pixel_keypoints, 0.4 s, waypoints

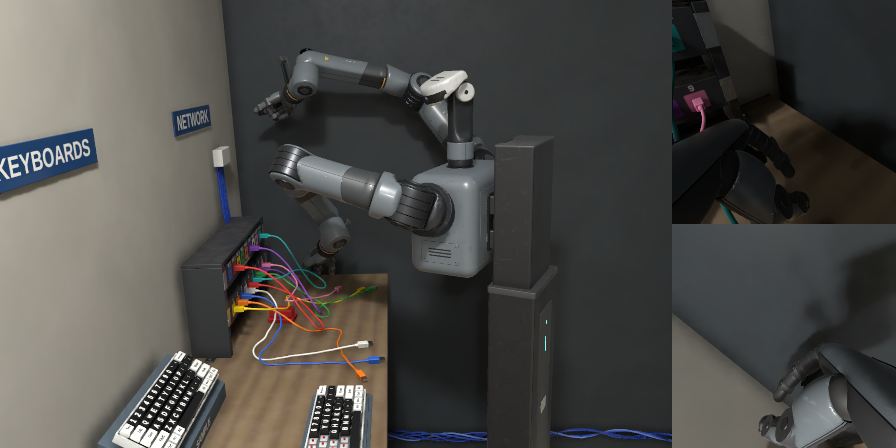R -229 -339 1836, -87 41 27, 30 1 95, 9, tips 26 28 124, 25 64 125, 6 44 75, -13 40 67. L -36 156 1885, 28 72 63, 91 1 -42, 9, tips 26 -28 124, 25 -64 124, 6 -43 75, -13 -40 67. Base. Camera 674, -5 -97 -25

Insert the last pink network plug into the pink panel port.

R458307500422333498428337502t499500500m500500500r500500500 L487546493501586494495585492t500500500i500500500r500500500 B500500500
